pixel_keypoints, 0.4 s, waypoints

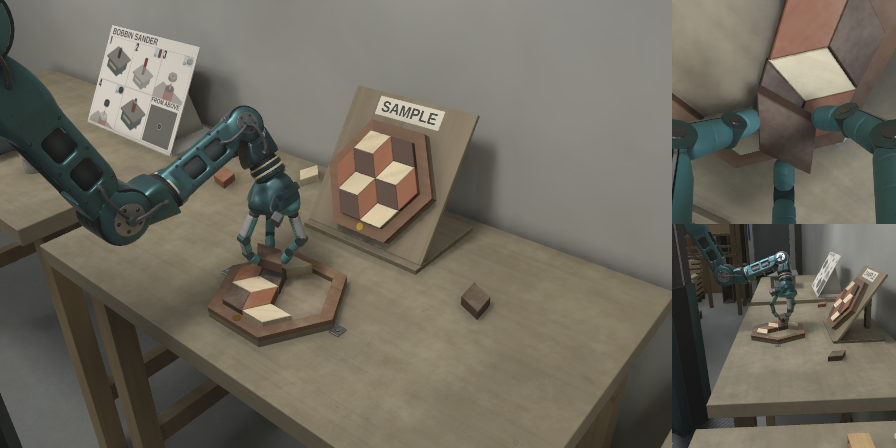R -122 52 1241, -9 87 48, -92 -26 29, 47, tips 0 -30 151, 29 17 152, -28 16 152. Base. Camera 747, -4 -86 -51

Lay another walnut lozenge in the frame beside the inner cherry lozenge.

R454486450457585447435566453t500506498i488493496m510495497 B500500500
